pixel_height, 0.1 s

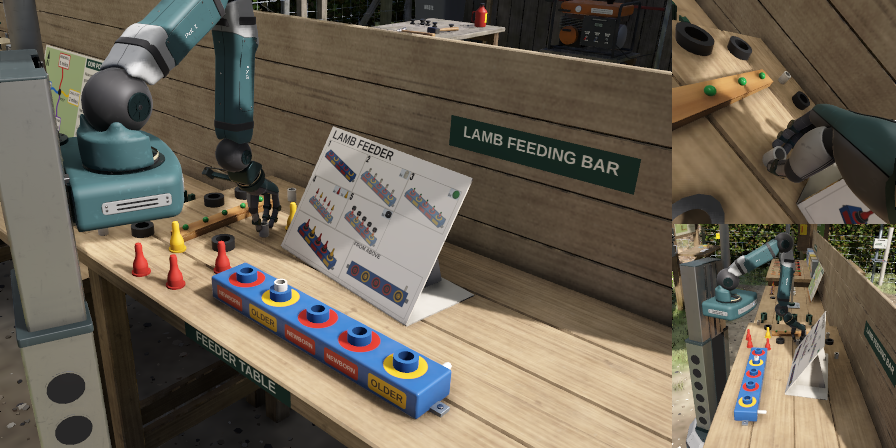R -164 666 1475, 0 100 0, 54 0 84, 17, tips 15 28 124, 24 60 126, 7 60 126. Base. Camera 698, 0 41 91, 100 -1 0

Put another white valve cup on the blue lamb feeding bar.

R263222033500500500485t501511498i499494498m499496498 B500500500
